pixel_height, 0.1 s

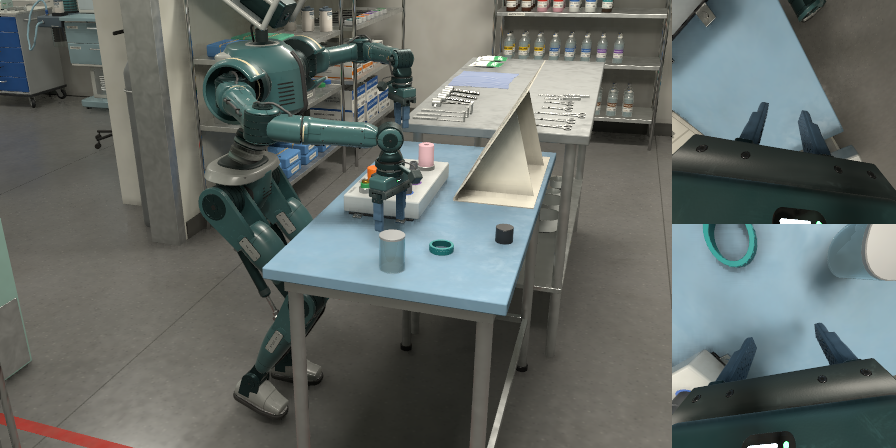R 113 665 1610, 0 100 0, -60 0 -80, 82. L 201 612 2326, 0 100 -1, -39 1 92, 43. Base. Camera 728, -1 38 92, 100 3 0

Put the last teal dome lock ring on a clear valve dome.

R390220062500500500500 L401122115500500500500 B532500500
